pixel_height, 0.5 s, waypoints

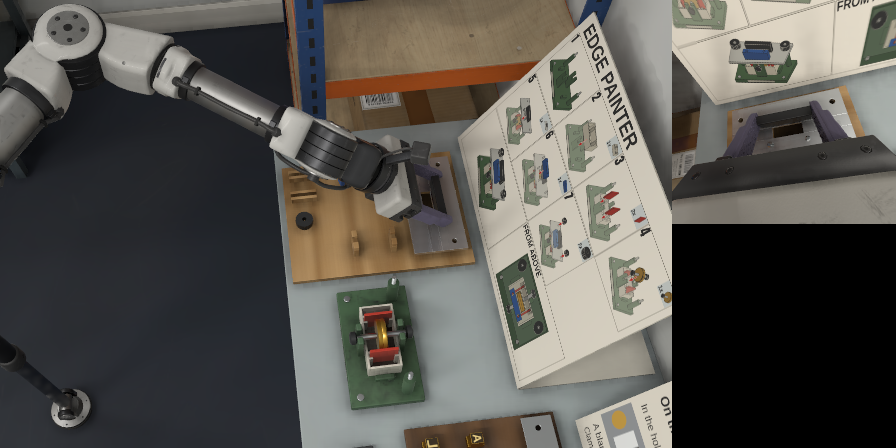R 145 978 601, 73 68 9, 12 0 -99, 70. Base. Camera 1017, -1 87 49, 100 1 0

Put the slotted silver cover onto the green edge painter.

R432188104500500500489 B500500500
